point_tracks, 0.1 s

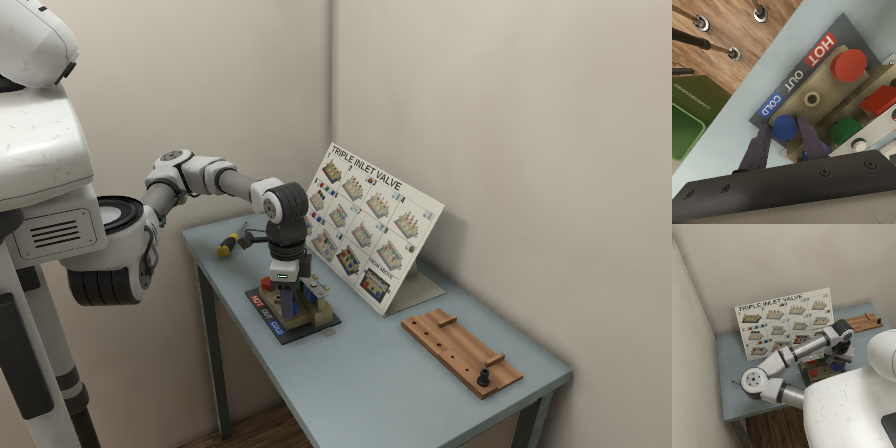R -93 161 964, -2 88 47, 7 -47 88, 38. Base. Camera 646, 1 -88 -47
0: (286.3, 252.3, 0.908)
1: (285.7, 313.4, 0.939)
2: (290.3, 295.4, 0.990)
base: (0.000, 0.000, 0.000)

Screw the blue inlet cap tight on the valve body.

0: (286.2, 252.2, 0.908)
1: (292.6, 312.8, 0.940)
2: (283.7, 296.0, 0.988)
